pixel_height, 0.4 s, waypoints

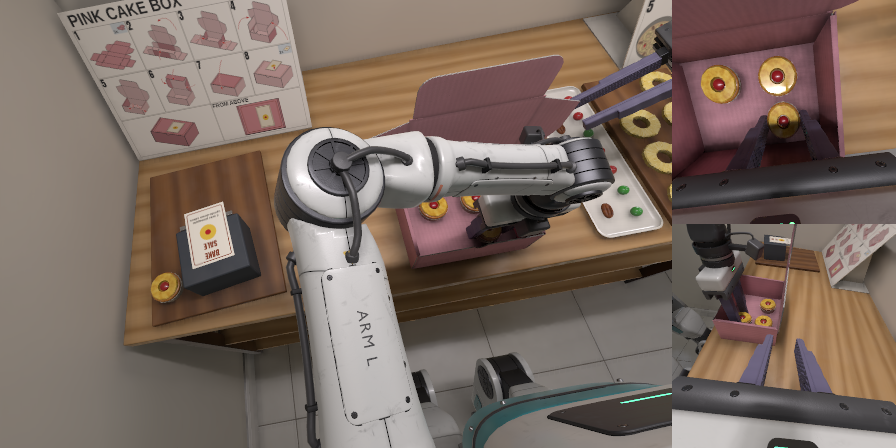R 388 465 398, -81 57 -13, -16 0 99, 35. L 246 601 244, -2 99 13, 99 0 17, 51. Base. Camera 627, -7 91 40, 100 8 0

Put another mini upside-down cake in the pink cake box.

R585110162500500500500 L486229020500500500499 B500500500
